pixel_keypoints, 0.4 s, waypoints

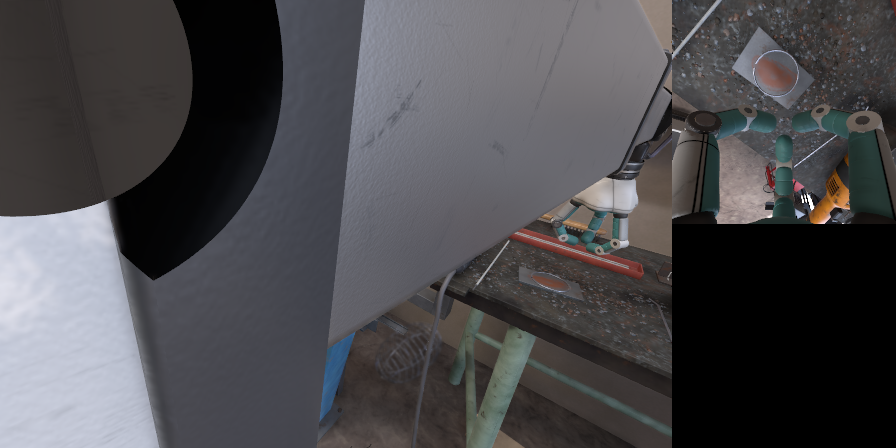R 483 42 623, 1 86 50, 95 15 -28, 18, tips 0 -17 133, 15 9 133, -15 9 133. Camera 1154, 9 -91 -40

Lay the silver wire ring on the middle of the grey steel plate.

R773431486736515487758520487t500499500i501500500m500500500
